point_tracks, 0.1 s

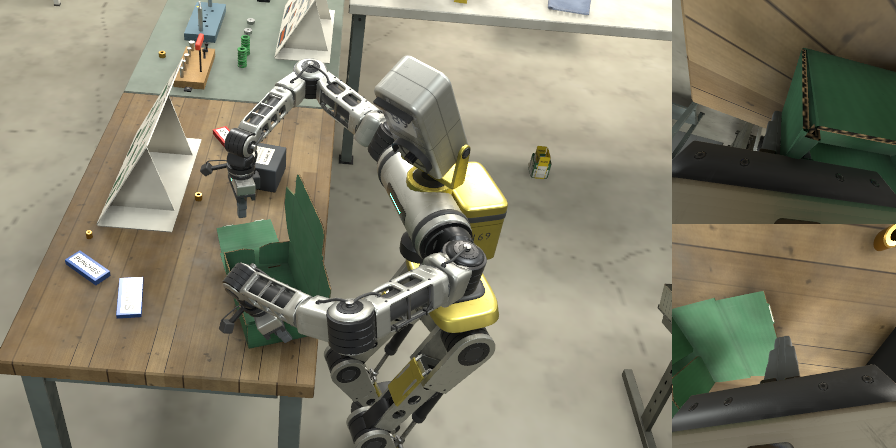R -241 -30 2010, -6 79 61, -31 -60 74, 0. L -113 243 1740, 38 61 70, -30 -64 71, 9. Base. Camera 2199, 7 -76 -65
0: (240.2, 172.5, 1.937)
1: (241.8, 213.6, 2.003)
2: (240.1, 209.0, 2.018)
10: (259.9, 303.9, 1.656)
11: (282.2, 328.0, 1.751)
12: (285.5, 337.7, 1.730)
base: (0.000, 0.000, 0.000)

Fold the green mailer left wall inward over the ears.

0: (240.4, 180.8, 1.954)
1: (241.4, 220.2, 2.024)
2: (239.7, 215.3, 2.038)
10: (259.5, 304.3, 1.657)
11: (282.4, 328.6, 1.751)
12: (285.5, 337.4, 1.732)
